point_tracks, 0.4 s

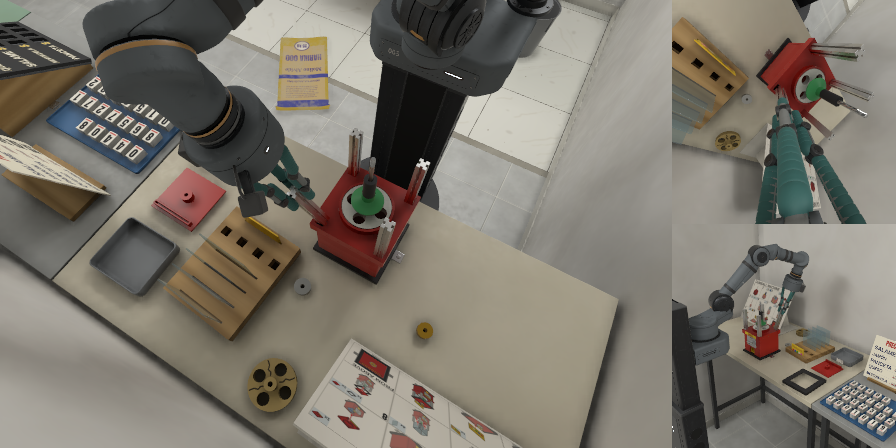R -61 -47 566, 33 32 89, 48 -87 13, 20. Base. Camera 754, -1 -41 -91
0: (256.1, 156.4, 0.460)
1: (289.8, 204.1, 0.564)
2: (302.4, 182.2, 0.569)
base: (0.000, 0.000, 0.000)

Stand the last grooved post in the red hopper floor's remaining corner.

0: (255.5, 156.0, 0.459)
1: (289.6, 199.2, 0.565)
2: (296.0, 188.4, 0.568)
